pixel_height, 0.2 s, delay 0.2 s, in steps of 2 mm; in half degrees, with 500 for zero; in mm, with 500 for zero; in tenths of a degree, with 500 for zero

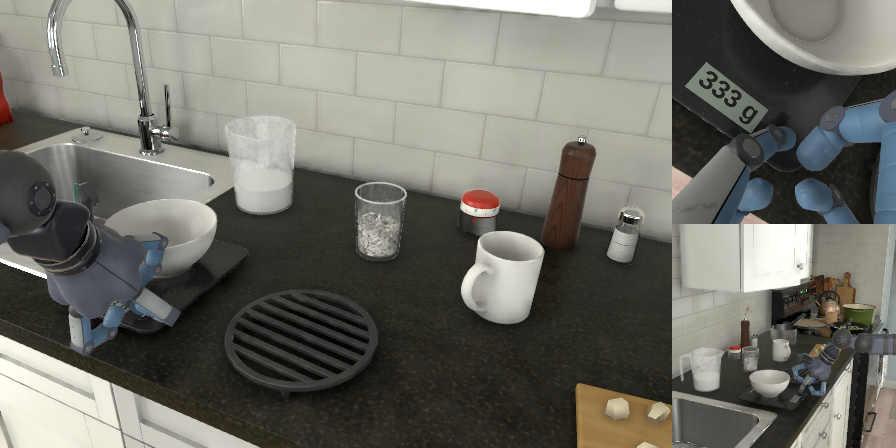R -231 403 548, 14 84 53, 88 14 -45, 5, tips 0 2 146, 23 0 109, 0 23 108, -23 0 108. Base. Camera 1352, 1 46 89, 100 -2 0

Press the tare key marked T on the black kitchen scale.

R132284491501500500504t500497501i500500501m500500500r500500500
